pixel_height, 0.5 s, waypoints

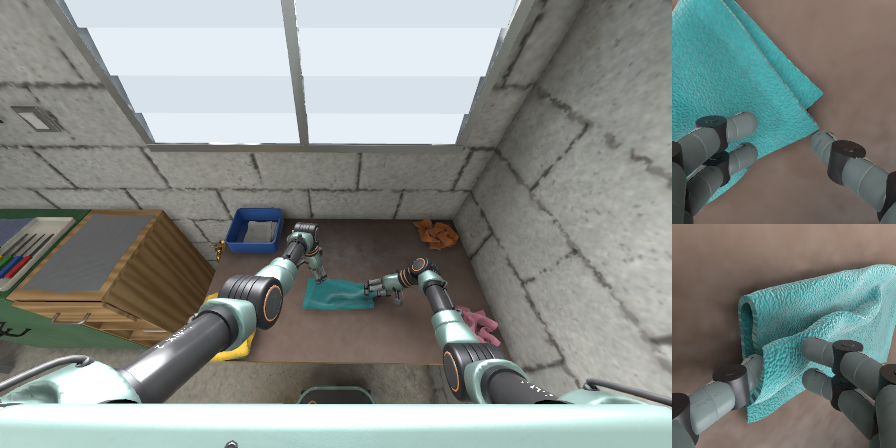R 134 823 343, -64 77 0, -77 -64 1, 21, tips 0 -19 144, 12 19 145, -12 19 145. L -79 806 412, 7 99 -11, -56 13 82, 35, tips 0 26 145, 12 -25 147, -12 -25 147. Base. Head 0 50. Camera 858, 0 77 64, 100 0 0

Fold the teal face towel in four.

R371292031500500500489t500505501i500494501m500494501 L316274054500500500499t500499500i500501500m500501500 B500500500 E500500
